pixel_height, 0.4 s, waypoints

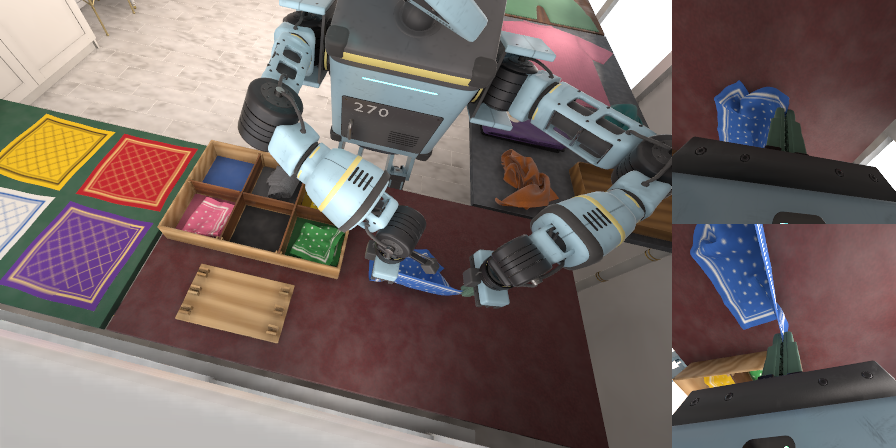R 161 664 276, 3 100 7, -22 8 -97, 2. L 372 670 229, 2 100 6, -7 6 -100, 2. Base. Camera 793, 7 86 51, 100 -9 0

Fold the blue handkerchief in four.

R372290089499500500498 L459312084499500500498 B500500500
